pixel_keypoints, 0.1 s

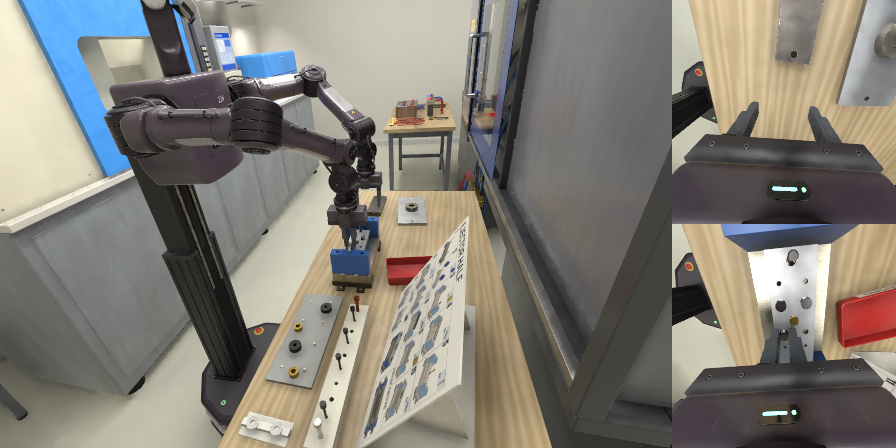R 44 56 970, 11 86 50, 96 3 -27, 12. L 124 -80 1214, 11 87 49, 96 3 -26, 72. Base. Camera 624, -10 -87 -49

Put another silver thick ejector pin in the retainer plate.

R510476501510526500516527503 L529424500543468500519467500 B500500500
